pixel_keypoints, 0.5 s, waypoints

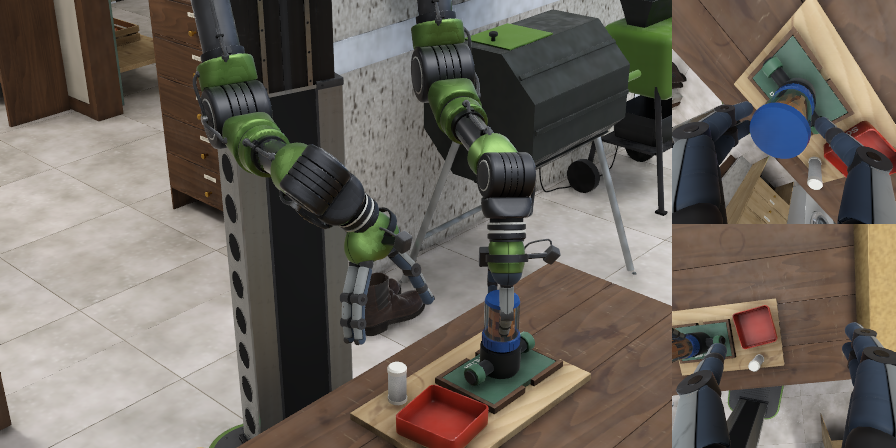R 79 129 1505, 25 95 21, -74 32 -59, 126, tips 0 -75 146, 12 74 147, -12 74 147. L 273 140 1722, 5 76 65, -3 65 -76, 68, tips 0 43 146, 12 -42 147, -12 -41 147. Base. Camera 1844, -4 -90 -44

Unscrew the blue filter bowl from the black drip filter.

R534515500 L650538509640645512684604489t500500500i500499500m500500500 B500500500
